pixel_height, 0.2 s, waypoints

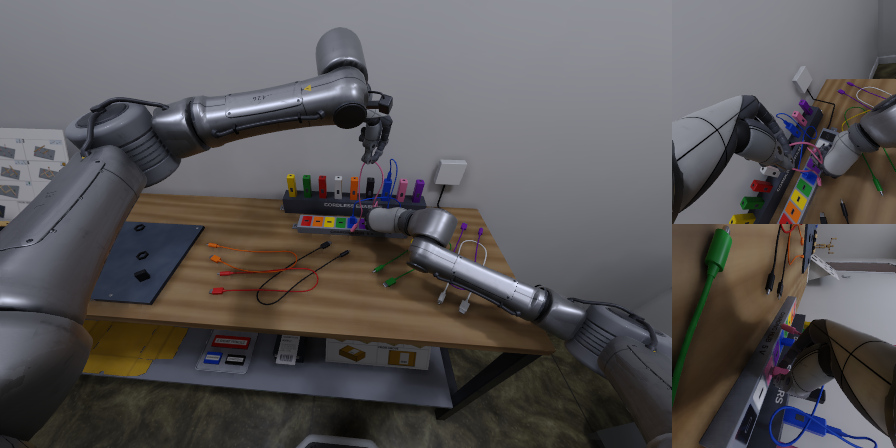R 126 506 572, 5 57 82, -100 -3 8, 2, tips 17 38 134, 17 64 135, 7 48 68, -11 47 60. L 87 280 531, 0 100 0, -62 0 -79, 0, tips 19 -45 124, 19 -58 125, 7 -48 70, -11 -46 62. Base. Head 4 42. Camera 556, 0 67 74, 100 0 0

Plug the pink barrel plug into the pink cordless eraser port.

R375220047499500500498t505535484i507466483m500500500r500500500 L372159276500500500500t501492496i501507496m500500500r500501501 B500500500 E500500
